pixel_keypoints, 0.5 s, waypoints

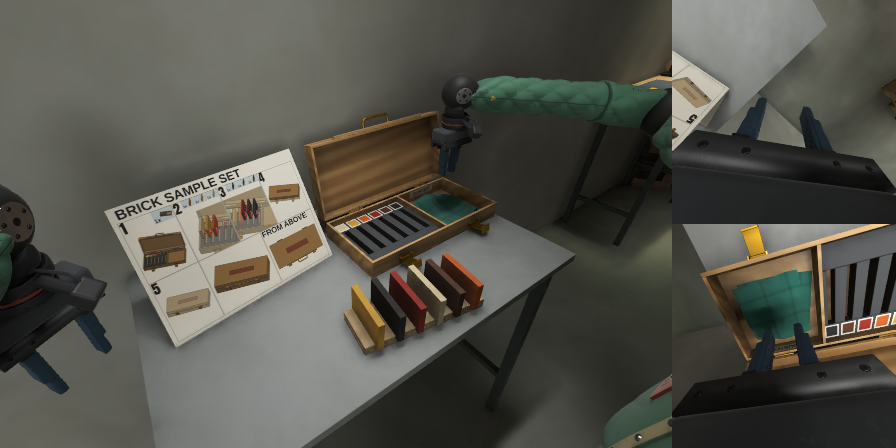R 315 -156 948, 3 83 55, -84 32 -44, 28. L -323 174 419, 5 83 56, -38 54 -76, 48. Camera 577, -5 -83 -56

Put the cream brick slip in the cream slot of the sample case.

R614353490614412491602419492 L190603499217741499269671499
